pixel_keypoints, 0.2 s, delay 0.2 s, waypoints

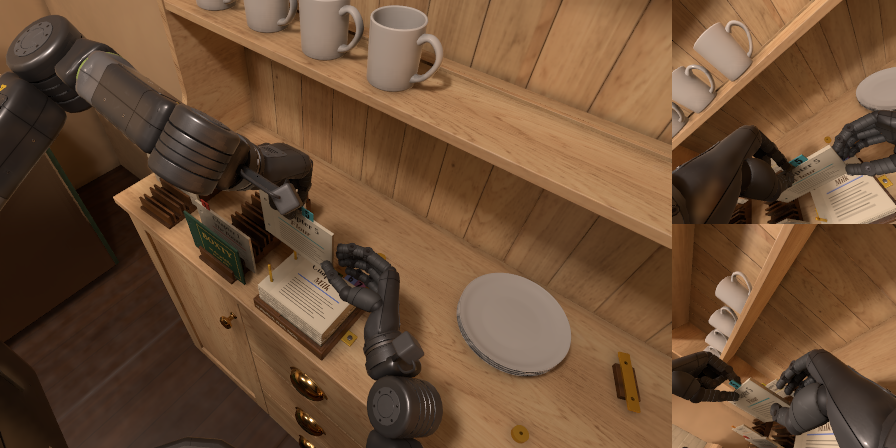R 2 54 633, -77 -51 40, 64 -58 50, 20, tips 16 29 124, 21 64 125, 4 64 125, -13 65 121, -28 67 109. L -63 -23 624, 3 58 81, -59 67 -46, 0, tips 15 -40 124, 16 -55 125, 7 -45 63, -10 -43 56, -22 -42 51. Base. Camera 726, 3 -65 -76

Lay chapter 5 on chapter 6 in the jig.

R556617514488554520498540506t499508500i500491500m500490500r500491500l500488500 L447390505t502487495i502512496m500500500r500500500l500500500 B500500500
